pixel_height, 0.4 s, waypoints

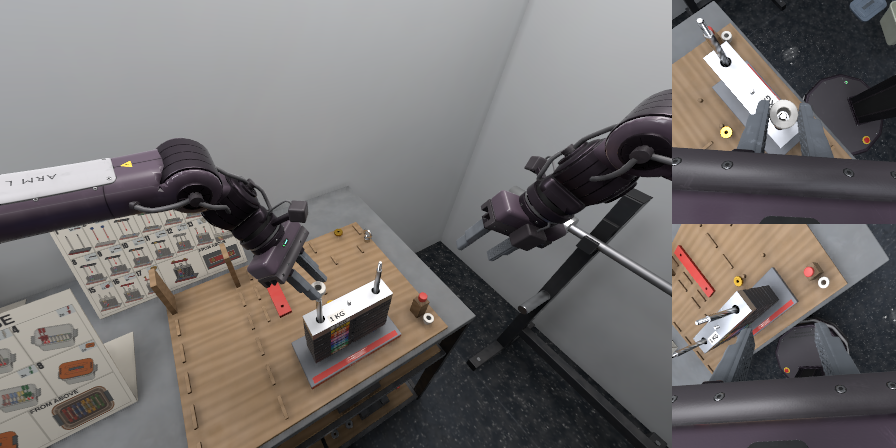R 262 406 351, -34 92 18, 93 36 -8, 58. L -36 442 295, 59 79 -17, -27 0 -96, 27. Base. Camera 760, 0 70 72, 100 0 0

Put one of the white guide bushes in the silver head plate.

R478247355 L316300267501500500473 B500500500
